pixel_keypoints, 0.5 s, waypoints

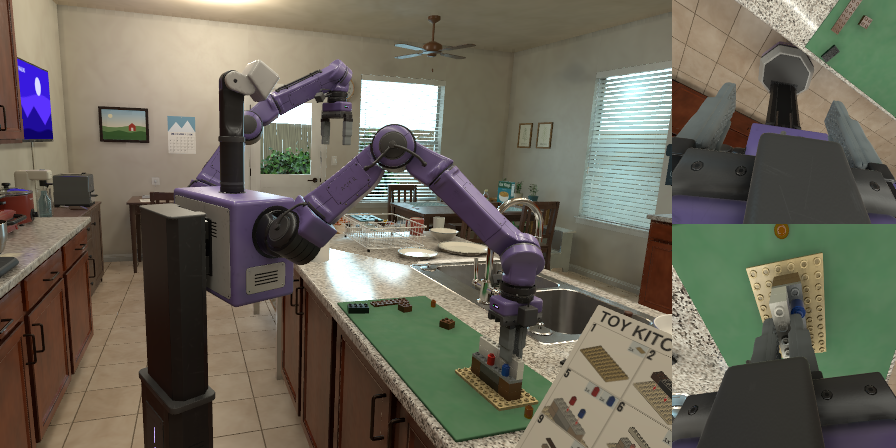R 364 269 947, -3 98 18, -95 3 -31, 14. L -1 -272 1493, -3 98 18, 66 15 -74, 94. Base. Camera 523, 3 -98 -18

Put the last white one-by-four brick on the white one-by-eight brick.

R678610500685690505660696495 L500319500
